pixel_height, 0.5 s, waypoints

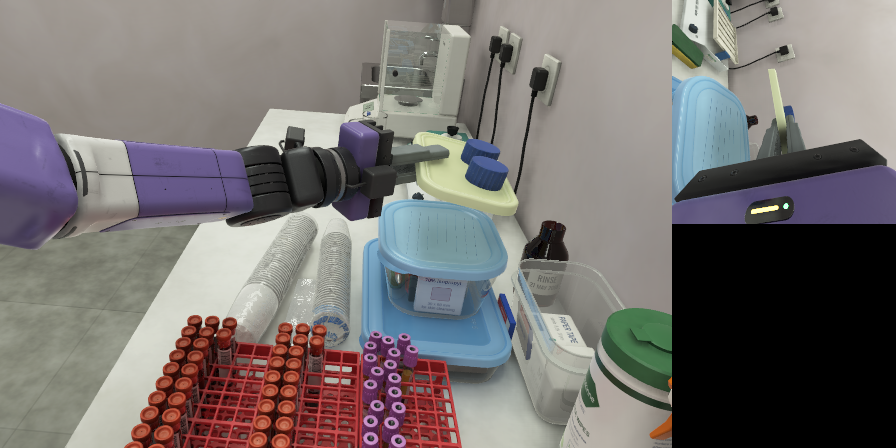R 147 246 657, 85 3 53, 4 -100 0, 10. Camera 510, 3 47 88, 100 -6 0

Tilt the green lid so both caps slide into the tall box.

R479184263500497504490
